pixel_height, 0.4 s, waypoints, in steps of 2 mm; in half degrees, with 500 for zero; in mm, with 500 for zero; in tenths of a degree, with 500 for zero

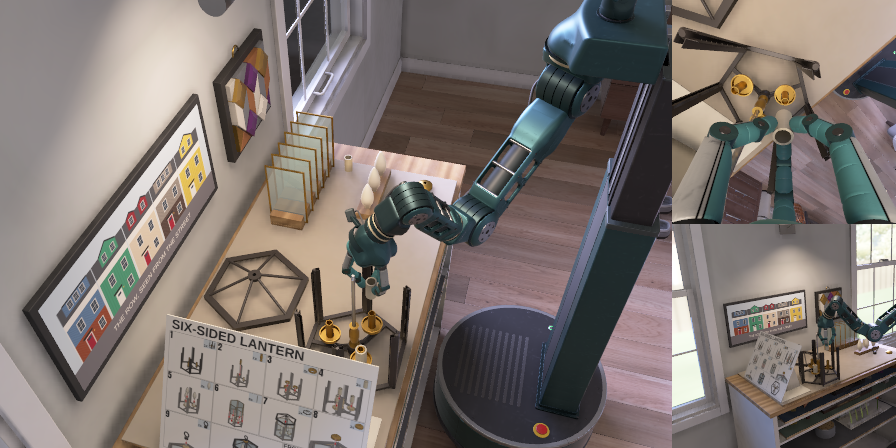R 42 1077 884, 0 100 0, 100 0 -5, 18, tips 0 -17 152, 14 8 152, -17 10 152. Base. Camera 2116, -2 71 70, 100 3 0

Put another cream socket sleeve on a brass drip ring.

R371298490498500500485t500507497i491494495m511494495 B500500500
